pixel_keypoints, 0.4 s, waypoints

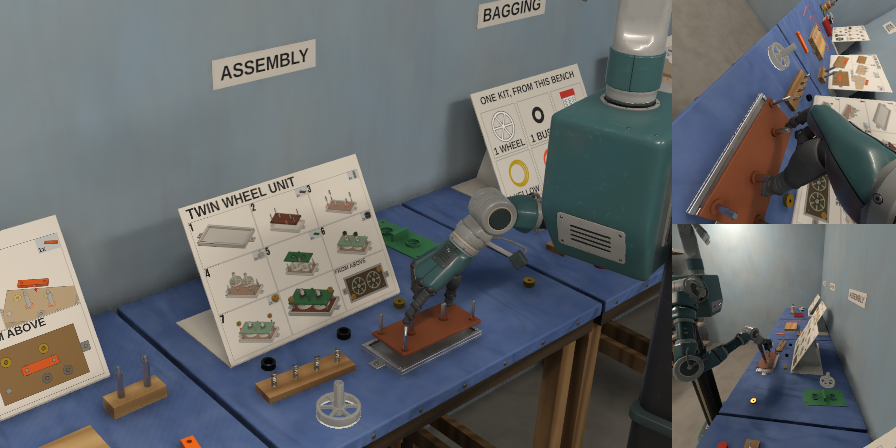R 172 159 1712, -18 74 64, -80 27 -53, 62, tips 15 -6 125, 15 97 126, 7 45 62, -10 42 56, -22 41 51. Base. Camera 980, 1 -89 -45

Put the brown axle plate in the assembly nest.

R606567503600627500576645503t500512502i500488502m500500500r500500500l501500500 B500500500
